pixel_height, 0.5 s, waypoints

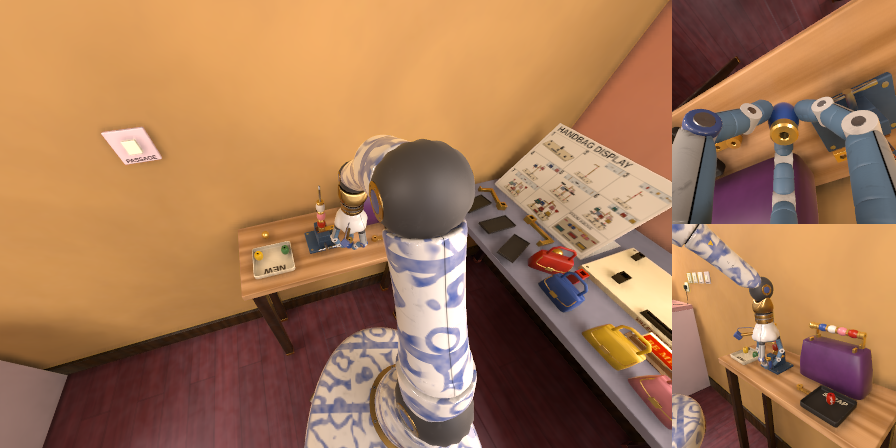R 41 599 446, 0 100 1, -74 -1 67, 21, tips 0 -19 146, 16 9 146, -16 9 146. Camera 675, 0 76 66, 100 0 0

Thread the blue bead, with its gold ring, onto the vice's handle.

R343210187500500500485t500511495i485492492m515492492
